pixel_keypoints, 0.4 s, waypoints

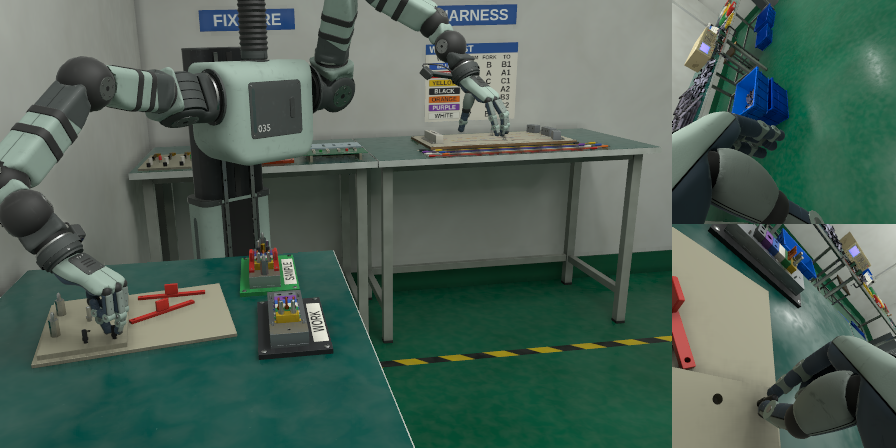R -326 150 901, 10 96 26, 95 -1 -32, 0, tips 13 30 104, 13 47 106, 5 36 59, -8 34 53. L 315 -207 1351, 3 96 28, -66 -19 73, 81, tips 13 10 103, 18 -89 104, 3 -89 105, -11 -90 102. Base. Camera 416, -3 -96 -27

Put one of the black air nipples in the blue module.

R261533500t500502500i500498499m500500500r500501499 L644274500623355500661361500 B500500500
